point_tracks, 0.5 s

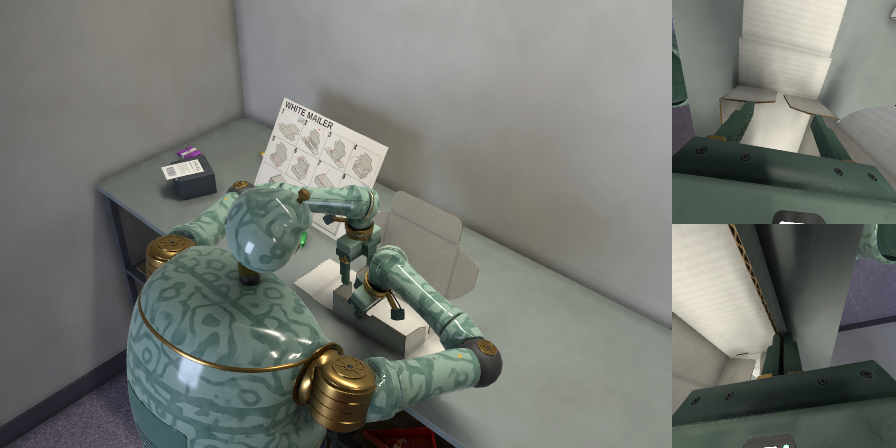R 59 210 1684, -26 58 77, -69 45 -57, 3. L 55 117 1763, 0 80 60, 71 -43 56, 79. Base. Camera 2053, -1 -80 -60
0: (375.2, 285.7, 1.591)
1: (362.9, 308.8, 1.690)
2: (356.5, 313.8, 1.678)
10: (358.1, 232.2, 1.690)
11: (370.8, 261.0, 1.791)
12: (343.2, 279.6, 1.735)
base: (0.000, 0.000, 0.000)

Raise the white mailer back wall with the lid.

0: (375.7, 287.2, 1.597)
1: (363.4, 310.8, 1.696)
2: (357.7, 315.1, 1.685)
10: (357.5, 235.9, 1.696)
11: (369.0, 265.7, 1.795)
12: (341.5, 283.3, 1.736)
